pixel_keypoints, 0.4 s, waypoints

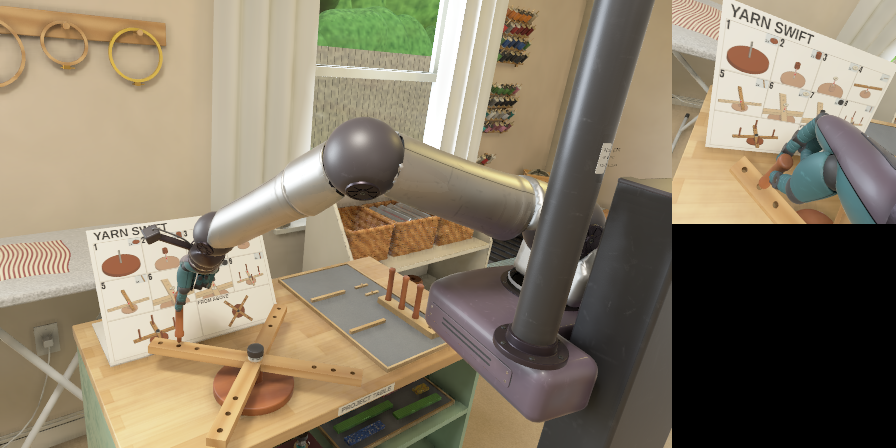R -317 158 977, -33 90 27, -25 -36 90, 2, tips 16 36 125, 17 61 125, 6 45 62, -10 43 56, -22 42 51. Camera 1479, 9 -93 -35

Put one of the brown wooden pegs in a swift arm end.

R357546503343628506344621501t502516495i502485495m500500500r500500500l500500500
